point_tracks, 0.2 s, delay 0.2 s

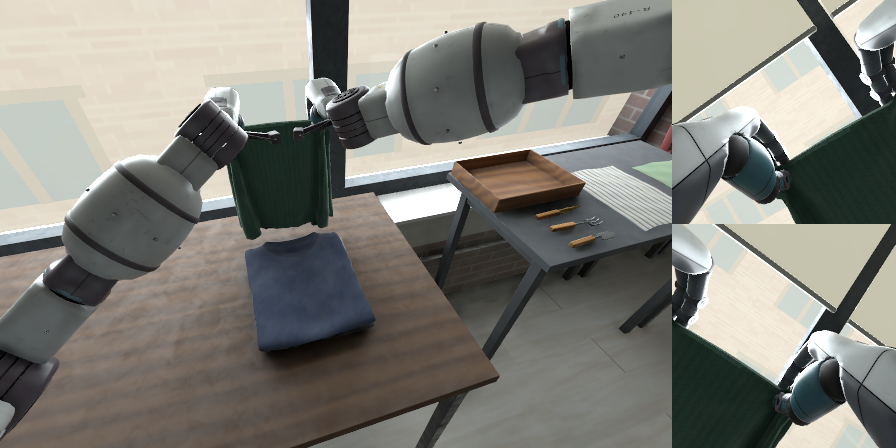R -49 -251 777, -17 18 97, -21 -97 15, 0, tips 25 50 152, 29 73 155, 6 68 153. L -239 -215 736, -18 18 97, 22 97 -14, 1, tips 19 -52 150, 29 -72 154, 6 -73 154. Base. Head -5 40. Camera 1475, 0 -77 -64
0: (321.3, 92.2, 0.661)
1: (315.9, 124.5, 0.775)
2: (314.3, 117.1, 0.778)
3: (0.025, 0.050, 0.152)
4: (0.029, 0.073, 0.155)
5: (0.006, 0.068, 0.153)
10: (223.9, 102.1, 0.620)
11: (233.0, 134.6, 0.734)
12: (231.5, 126.5, 0.737)
13: (0.019, -0.052, 0.150)
14: (0.029, -0.072, 0.154)
15: (0.006, -0.073, 0.154)
base: (0.000, 0.000, 0.000)
head: (-0.088, 0.699)

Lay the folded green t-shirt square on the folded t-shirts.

0: (324.3, 109.6, 0.663)
1: (318.6, 139.2, 0.778)
2: (316.9, 131.8, 0.781)
3: (0.025, 0.072, 0.142)
4: (0.029, 0.053, 0.147)
5: (0.006, 0.063, 0.151)
10: (227.3, 119.7, 0.622)
11: (235.8, 149.3, 0.737)
12: (234.3, 141.4, 0.740)
13: (0.025, -0.070, 0.143)
14: (0.029, -0.056, 0.147)
15: (0.007, -0.064, 0.150)
